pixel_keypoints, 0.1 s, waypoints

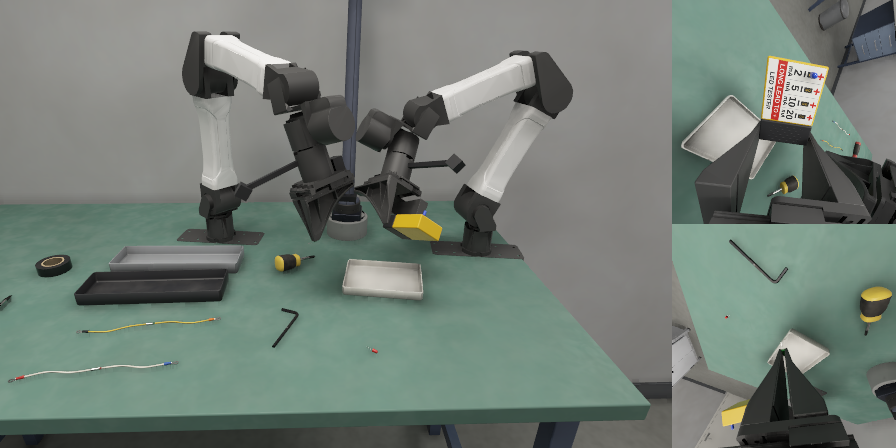R -38 18 743, 31 91 28, -49 -10 86, 4. L 111 1 754, -28 91 -31, -76 -40 -50, 55. Camera 450, 0 -91 -41

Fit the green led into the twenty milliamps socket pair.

R476375433517466450511467444 L576411498548488503573510496
